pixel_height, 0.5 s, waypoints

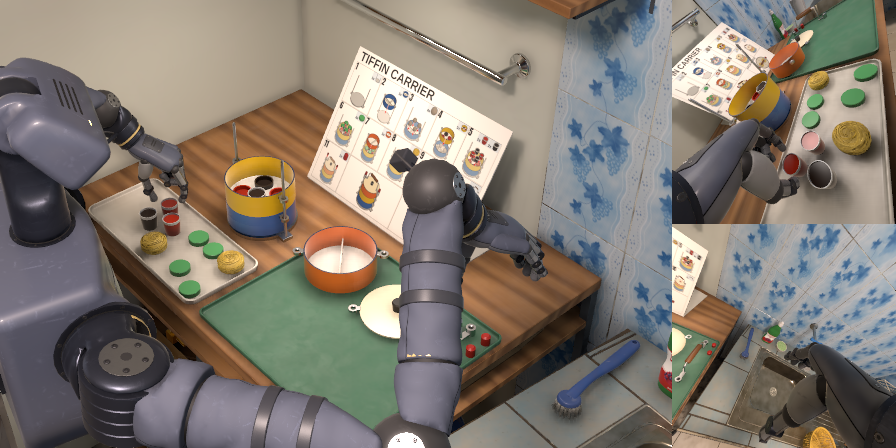R 193 940 1049, 0 100 0, 88 0 47, 96, tips 15 -12 123, 21 106 124, 4 106 125, -13 107 122, -28 104 102. L -354 1276 1675, 3 100 -1, -99 3 13, 26, tips 15 -18 124, 15 -76 125, 6 -44 74, -10 -40 66, -22 -39 60. Base. Camera 1332, -1 63 78, 100 1 0

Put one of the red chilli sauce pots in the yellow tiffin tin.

R486276392 L168203037500500500501t500501500i500500500m500500500r500500500l501500500
